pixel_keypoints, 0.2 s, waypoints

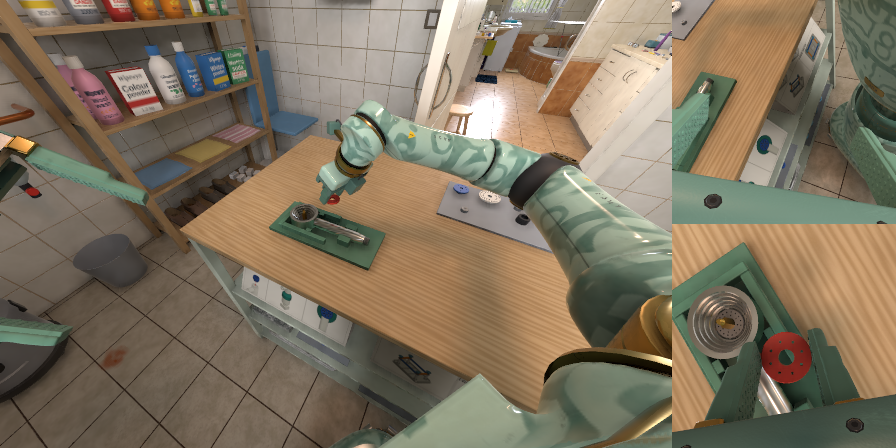R -11 -72 548, -31 38 87, 73 -48 48, 37. L -205 27 189, 80 38 47, -23 91 -34, 110. Base. Camera 433, 0 -70 -71

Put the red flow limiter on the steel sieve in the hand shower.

R481421520460473510474458509 L082452499 B500500500
